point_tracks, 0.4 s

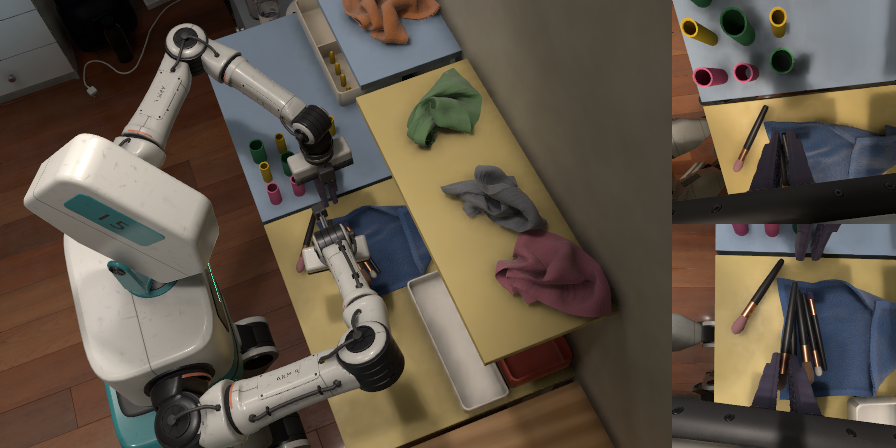R 10 95 1597, 6 23 97, 97 -23 -1, 13. L -16 -57 1648, 12 53 84, 92 -38 11, 10. Base. Camera 1515, -9 -47 -88
0: (336.1, 256.0, 1.481)
1: (332.0, 268.2, 1.598)
2: (346.9, 264.7, 1.597)
10: (320.7, 165.9, 1.548)
11: (334.3, 195.3, 1.649)
12: (321.9, 200.3, 1.646)
base: (0.000, 0.000, 0.000)

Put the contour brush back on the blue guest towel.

0: (359.1, 247.9, 1.484)
1: (353.1, 261.3, 1.600)
2: (366.9, 256.1, 1.601)
10: (312.8, 168.0, 1.540)
11: (328.5, 199.2, 1.639)
12: (311.6, 203.6, 1.637)
